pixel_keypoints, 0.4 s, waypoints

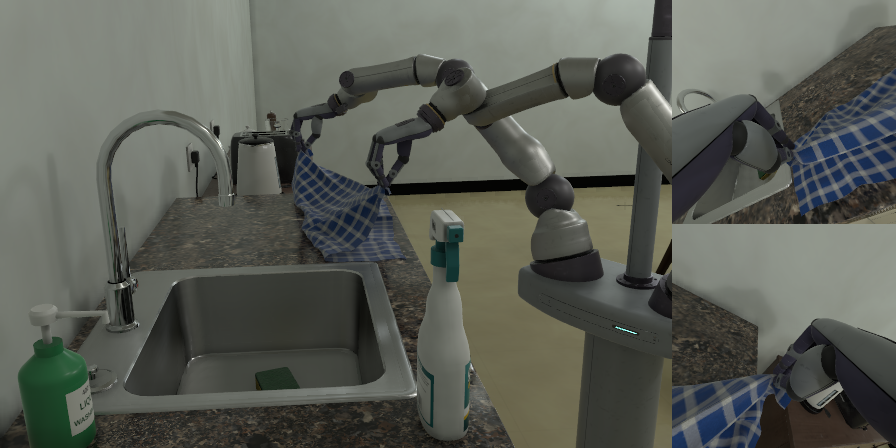R -104 -222 1945, -30 89 36, -92 -37 16, 0, tips 16 39 136, 22 52 137, 6 53 137, -12 53 134. L 102 -95 1449, -20 95 26, 97 16 16, 0, tips 15 -43 136, 23 -55 138, 6 -53 135, -12 -53 133. Camera 1387, -3 -96 -28

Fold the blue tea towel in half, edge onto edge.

R498286490490349489484345489t505535483i498479489m500488493r499501500 L568313469555398469545394469t506466482i498525488m500506497r500500500
